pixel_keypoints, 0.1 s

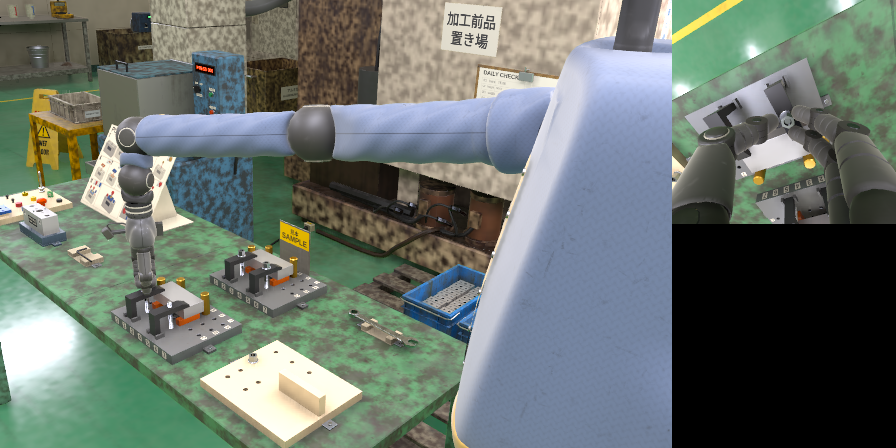R -458 142 1548, -3 93 37, -32 -36 88, 15, tips 0 -19 176, 15 19 178, -15 17 178. Base. Camera 825, 4 -92 -38

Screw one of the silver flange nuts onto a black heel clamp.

R306518500311592498309581502t500499500i500501501m500502500 B500500500
